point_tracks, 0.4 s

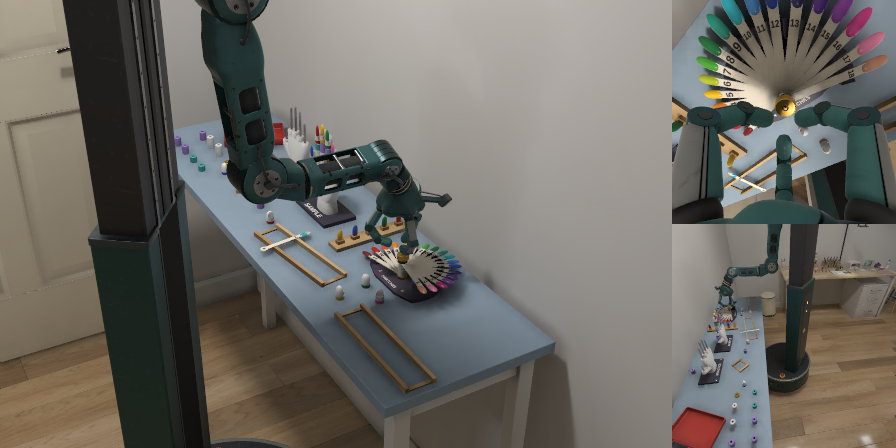R 133 49 1915, 0 86 51, -62 40 -68, 27, tips 0 -22 137, 19 11 137, -19 11 136. Base. Camera 1870, -1 -86 -50
0: (399.6, 196.4, 1.854)
1: (404.1, 241.4, 1.931)
2: (391.3, 250.9, 1.898)
3: (0.000, -0.022, 0.137)
4: (0.019, 0.011, 0.137)
5: (-0.019, 0.011, 0.136)
base: (0.000, 0.000, 0.000)

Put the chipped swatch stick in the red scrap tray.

0: (361.6, 188.9, 1.877)
1: (360.2, 234.0, 1.954)
2: (362.2, 243.0, 1.922)
3: (0.000, -0.019, 0.136)
4: (0.015, 0.009, 0.136)
5: (-0.016, 0.009, 0.135)
